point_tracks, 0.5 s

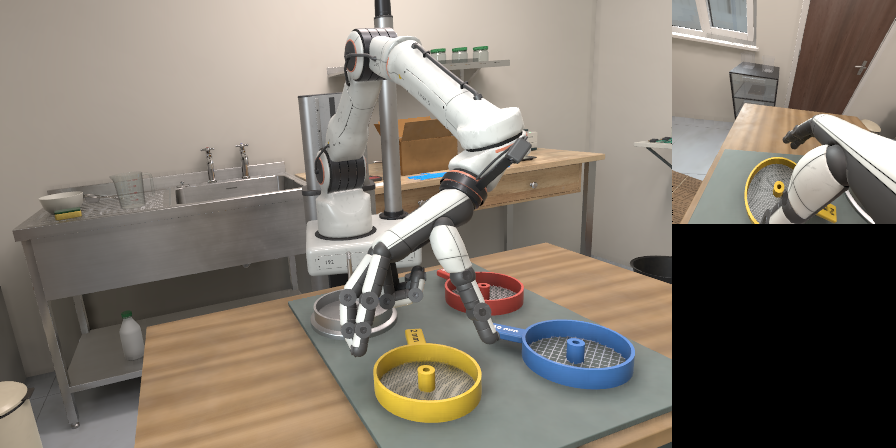R 109 140 593, 8 98 -18, -100 8 -1, 136, tips 21 -16 175, 34 148 177, 9 149 178, -14 57 94, -31 55 85. Base. Camera 379, -8 -96 -25
0: (410.8, 240.4, 0.615)
1: (483.2, 329.3, 0.594)
2: (359.6, 339.8, 0.592)
3: (0.021, -0.016, 0.175)
4: (0.034, 0.148, 0.177)
5: (0.009, 0.149, 0.178)
6: (-0.014, 0.057, 0.094)
7: (-0.031, 0.055, 0.085)
base: (0.000, 0.000, 0.000)

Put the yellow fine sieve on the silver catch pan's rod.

0: (412.3, 259.2, 0.625)
1: (483.6, 347.2, 0.604)
2: (362.0, 357.7, 0.603)
3: (0.021, -0.015, 0.175)
7: (-0.030, 0.055, 0.085)
